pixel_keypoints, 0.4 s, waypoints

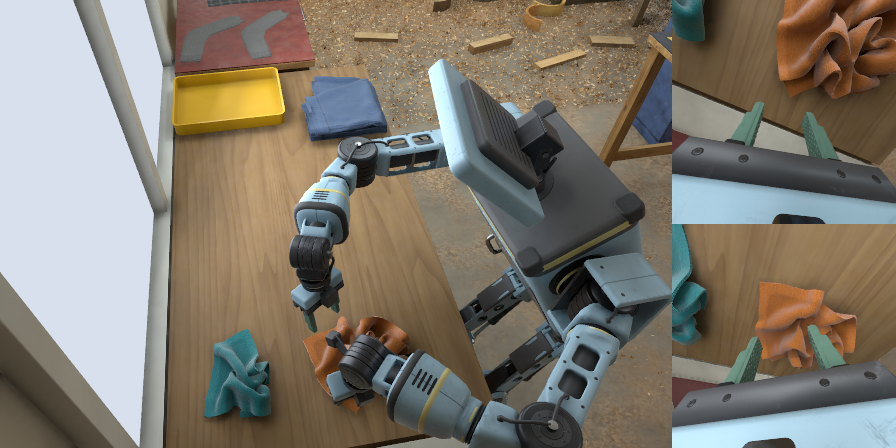R -28 212 1232, 12 74 66, 70 -54 47, 62. L 33 352 1116, -8 54 84, 93 -27 26, 52. Base. Camera 1198, 0 -66 -75

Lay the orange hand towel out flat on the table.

R470594521464658523491636511 L524724528527734530504764522 B500500500
